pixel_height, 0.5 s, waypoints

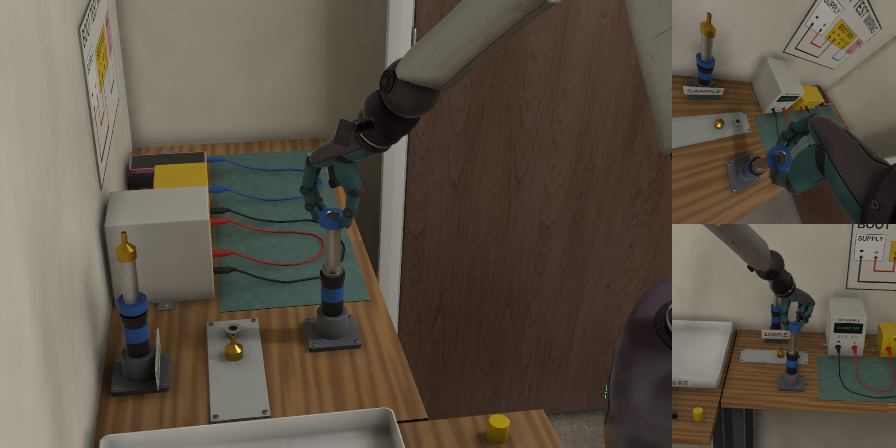R -1 567 1075, 0 100 -2, -79 1 62, 32, tips 16 22 124, 24 69 125, 6 69 125, -10 43 56, -22 42 51. Camera 779, 0 48 88, 100 -1 0

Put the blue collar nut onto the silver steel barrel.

R331222196500479500485t500518496i499491498m500492497r500499500l500500500
